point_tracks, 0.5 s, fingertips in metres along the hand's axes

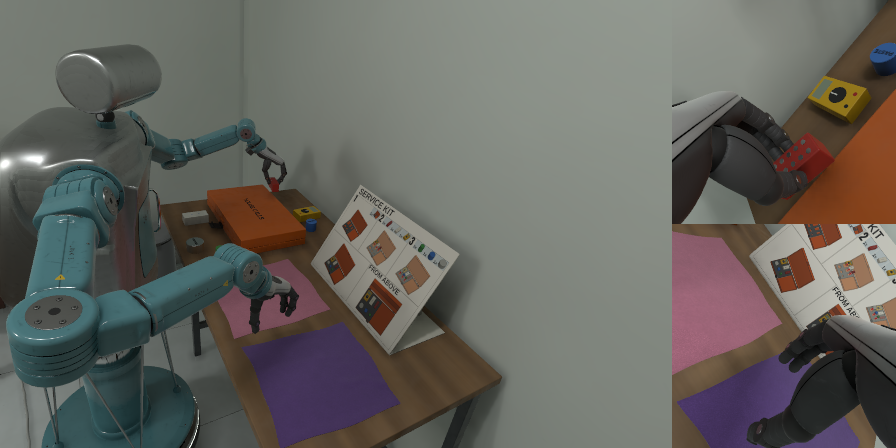R -144 208 882, -12 88 47, 63 -30 72, 70, tips 15 4 124, 21 89 125, 4 90 125. L -243 -167 1550, -12 87 47, -94 6 -35, 20, tips 16 -31 124, 21 -65 125, 4 -65 125. Base. Camera 730, 12 -88 -47
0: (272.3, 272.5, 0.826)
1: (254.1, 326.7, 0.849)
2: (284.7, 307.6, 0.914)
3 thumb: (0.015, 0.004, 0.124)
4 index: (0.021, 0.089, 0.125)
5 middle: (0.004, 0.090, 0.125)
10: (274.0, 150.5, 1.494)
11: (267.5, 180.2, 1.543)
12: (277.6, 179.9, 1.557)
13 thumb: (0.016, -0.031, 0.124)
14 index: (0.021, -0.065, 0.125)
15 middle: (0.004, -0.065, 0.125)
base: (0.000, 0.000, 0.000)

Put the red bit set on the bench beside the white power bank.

0: (272.3, 272.6, 0.826)
1: (254.3, 326.7, 0.849)
2: (284.6, 307.7, 0.914)
5 middle: (0.004, 0.089, 0.125)
10: (251.5, 150.2, 1.467)
11: (247.7, 180.0, 1.522)
12: (254.3, 180.8, 1.523)
13 thumb: (0.019, -0.060, 0.112)
14 index: (0.020, -0.045, 0.118)
15 middle: (0.004, -0.054, 0.120)
